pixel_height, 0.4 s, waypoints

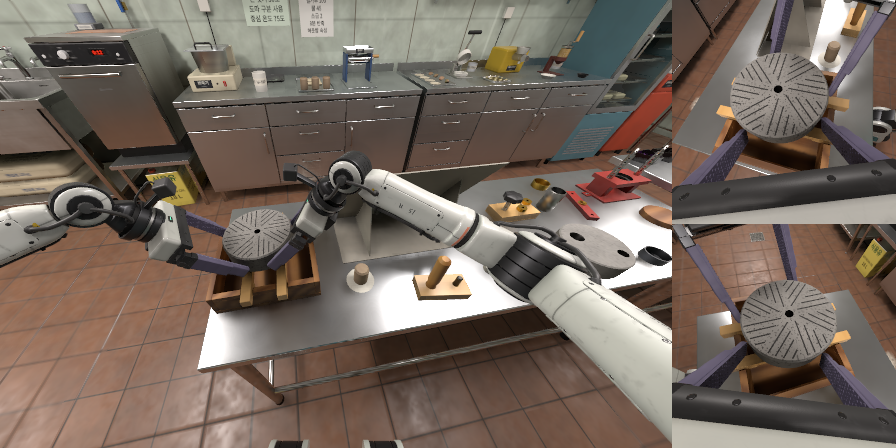R -123 417 358, -57 81 10, 20 2 98, 128. L -245 423 334, 50 81 31, 55 -3 -84, 128. Base. Head 0 45. Camera 546, 0 71 71, 100 0 0

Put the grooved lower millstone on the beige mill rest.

R276243131501495509497 L242248127503505494497 B500500500
